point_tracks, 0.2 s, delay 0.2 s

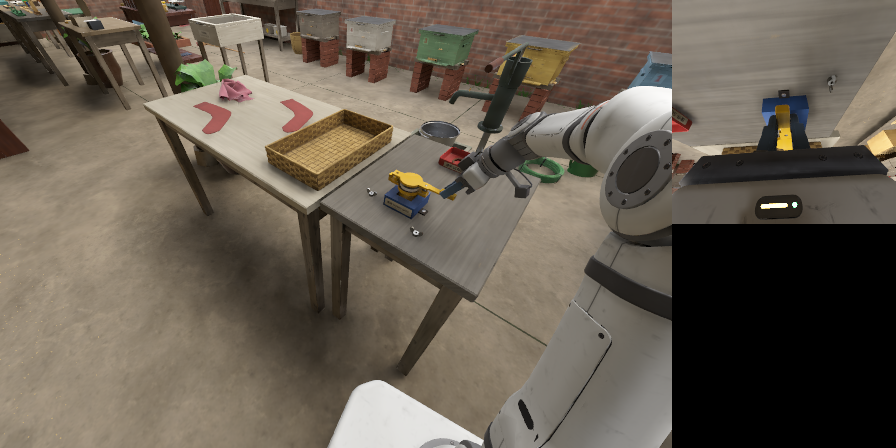R 297 -87 686, -38 36 85, -66 54 -52, 17. Base. Camera 536, 0 -70 -72
0: (486.3, 165.3, 0.584)
1: (449.7, 187.0, 0.696)
2: (443.7, 193.6, 0.677)
base: (0.000, 0.000, 0.000)

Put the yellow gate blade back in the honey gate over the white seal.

0: (484.4, 169.1, 0.591)
1: (447.2, 191.4, 0.699)
2: (443.9, 195.0, 0.688)
